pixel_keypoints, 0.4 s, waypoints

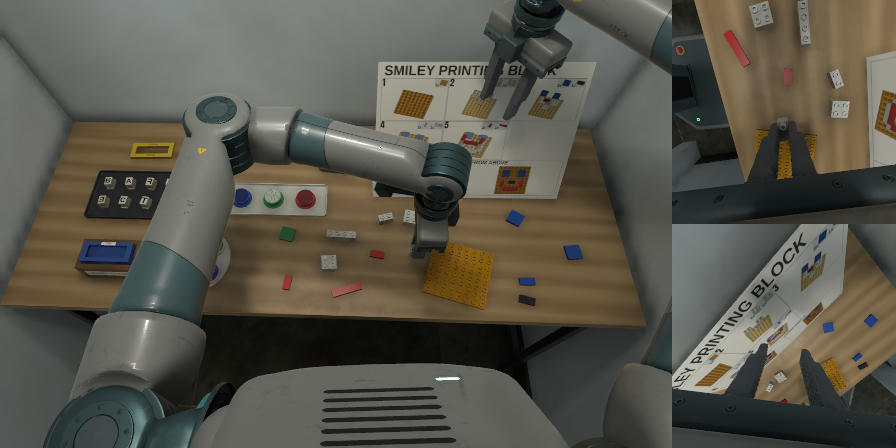R 303 -227 816, 2 47 88, 56 73 -40, 50. L 163 47 868, 2 47 88, 6 -88 47, 14. Base. Camera 878, -3 -47 -88

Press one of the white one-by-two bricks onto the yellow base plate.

R683238500 L643504506628540501627553509
